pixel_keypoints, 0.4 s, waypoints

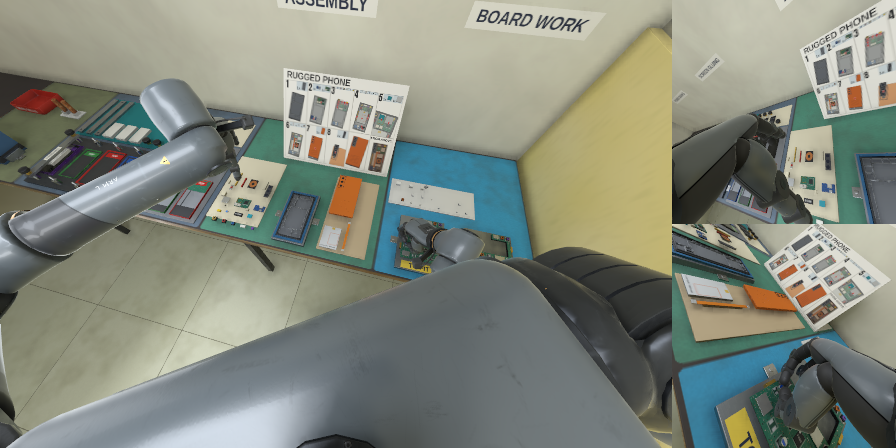R 223 60 699, 0 48 88, -30 -84 46, 0, tips 17 37 108, 25 55 109, 6 45 65, -13 42 58. L -253 -164 553, 0 48 88, 34 83 -45, 96, tips 17 13 122, 29 -106 123, 6 -107 125, -18 -107 121. Base. Camera 676, 0 -48 -88

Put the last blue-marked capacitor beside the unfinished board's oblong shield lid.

R581502511570533509567525509t501504498i500496498m500499501r500500500 L373334500 B500500500
